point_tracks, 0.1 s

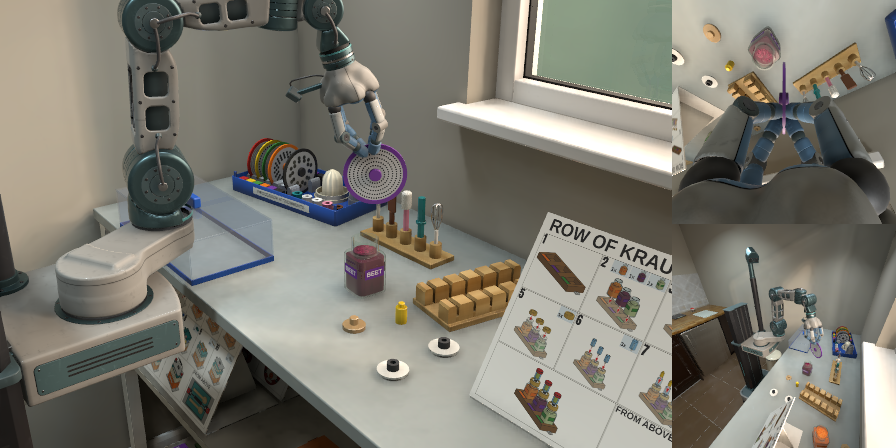R 58 -145 1424, 32 86 40, 67 -50 55, 7, tips 0 -13 156, 13 0 157, 0 13 157, -13 0 157. Base. Camera 701, -1 -92 -39
0: (346.0, 84.0, 1.377)
1: (361.6, 147.9, 1.417)
2: (370.9, 141.4, 1.432)
3: (0.000, -0.013, 0.156)
4: (0.013, 0.000, 0.157)
5: (0.000, 0.013, 0.157)
6: (-0.013, 0.000, 0.157)
base: (0.000, 0.000, 0.000)

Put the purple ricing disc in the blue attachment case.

0: (329.5, 77.2, 1.408)
1: (348.8, 137.7, 1.454)
2: (354.4, 132.5, 1.467)
3: (0.000, -0.008, 0.154)
4: (0.004, 0.000, 0.152)
5: (0.000, 0.002, 0.152)
6: (-0.002, 0.000, 0.152)
